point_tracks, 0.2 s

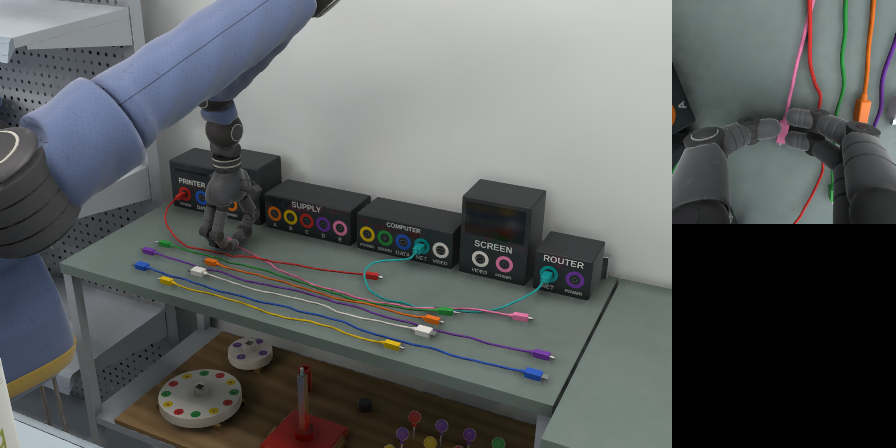R -225 43 1849, 2 90 43, -61 35 -71, 4, tips 0 -15 159, 15 11 160, -15 12 160. Base. Camera 824, -2 -91 -42
0: (228.2, 192.5, 1.797)
1: (235.9, 240.8, 1.858)
2: (228.2, 244.8, 1.840)
3: (0.000, -0.015, 0.159)
4: (0.015, 0.011, 0.160)
5: (-0.015, 0.012, 0.160)
base: (0.000, 0.000, 0.000)

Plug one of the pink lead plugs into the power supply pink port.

0: (228.3, 191.5, 1.796)
1: (235.3, 240.2, 1.855)
2: (229.0, 243.6, 1.841)
3: (0.000, -0.003, 0.152)
4: (0.015, 0.002, 0.155)
5: (-0.015, 0.001, 0.155)
